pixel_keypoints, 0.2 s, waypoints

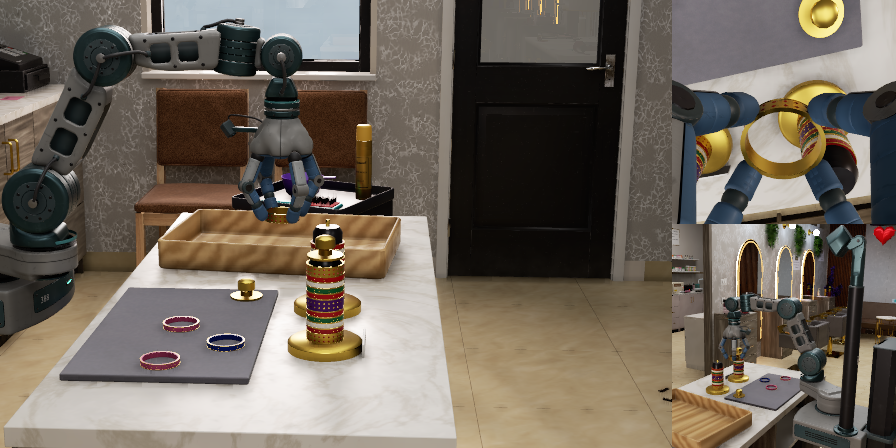R -92 -25 1915, -1 97 23, 87 -11 49, 54, tips 0 -37 157, 36 0 157, 0 36 157, -37 0 157. Base. Camera 1494, 0 -97 -23

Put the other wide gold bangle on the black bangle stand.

R473363509458469511488463507t500506498i488500496m500489497r511500496 B500500500
